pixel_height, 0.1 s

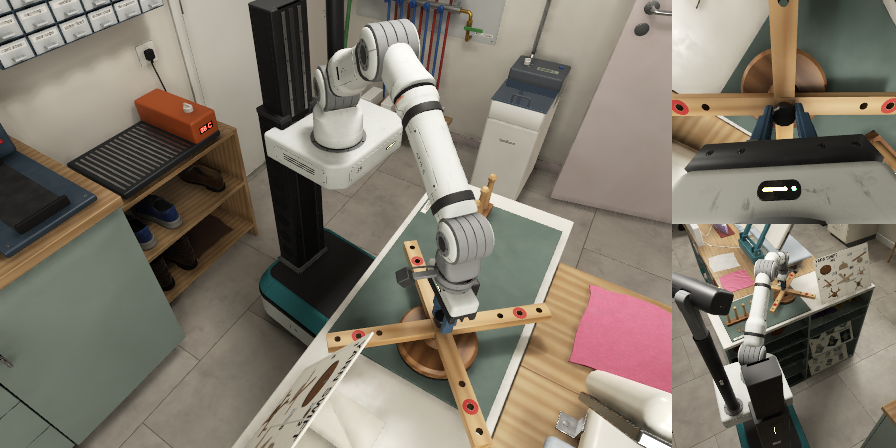R 189 721 458, 0 100 0, -23 0 97, 30. Base. Camera 820, -1 71 70, 100 2 0

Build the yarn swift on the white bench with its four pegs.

R441318099500557501470
